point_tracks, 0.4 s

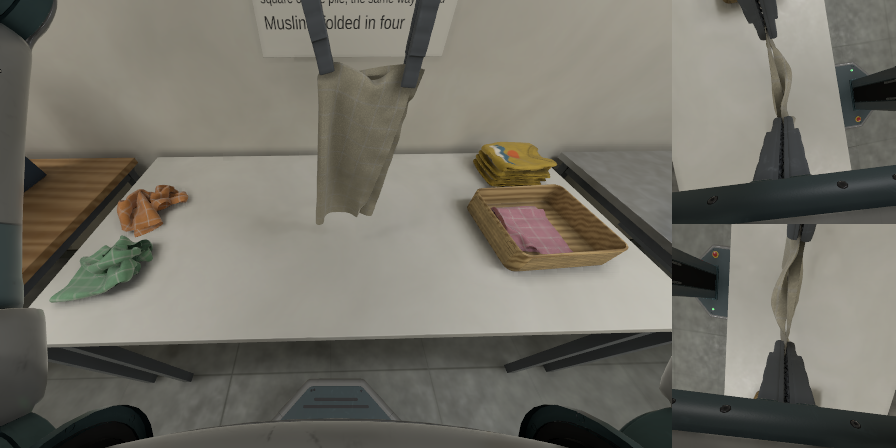R 124 -247 390, -7 73 68, 0 -68 73, 2. L -17 -260 373, 23 71 66, -1 68 -73, 2. Base. Head 0 49. Camera 575, 0 -66 -75
0: (433.0, -26.2, 0.309)
1: (409.5, 79.1, 0.382)
2: (406.4, 76.2, 0.398)
10: (299.7, -47.1, 0.294)
11: (324.3, 64.3, 0.365)
12: (324.9, 61.9, 0.381)
base: (0.000, 0.000, 0.000)
head: (-0.001, 0.850)

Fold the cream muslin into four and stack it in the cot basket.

0: (432.9, -24.7, 0.310)
1: (410.4, 80.2, 0.382)
2: (407.0, 77.0, 0.400)
10: (299.6, -47.6, 0.294)
11: (324.3, 63.7, 0.366)
12: (324.8, 61.6, 0.381)
head: (-0.001, 0.848)
